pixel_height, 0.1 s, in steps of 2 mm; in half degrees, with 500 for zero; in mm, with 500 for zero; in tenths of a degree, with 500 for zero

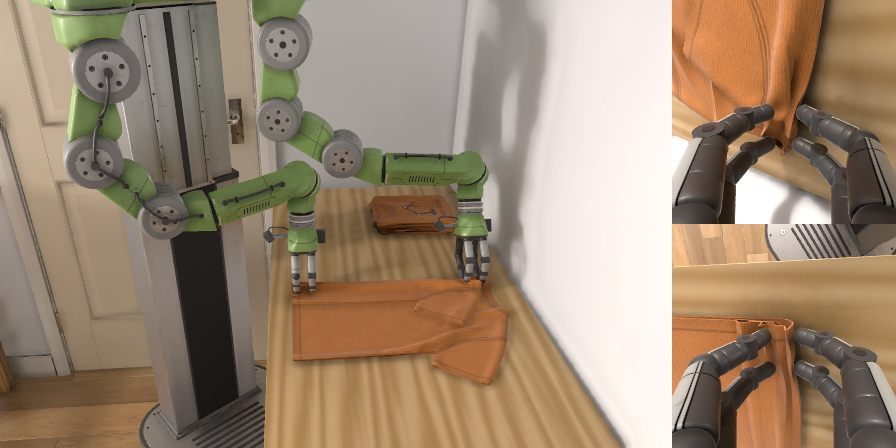R -77 747 1119, 1 99 -17, -8 17 98, 20, tips 18 -19 146, 18 18 146, -18 17 146, -18 -17 146. L 329 743 1150, 4 91 -42, -7 42 91, 20, tips 18 19 146, 18 -17 146, -18 -16 146, -18 17 146. Base. Camera 1554, 0 46 89, 100 0 0

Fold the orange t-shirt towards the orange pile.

R303282404500500500515t500494501i500506501m500507501r500493501 L471273406500500500513t500505500i500493500m500493500r500507500 B500500500
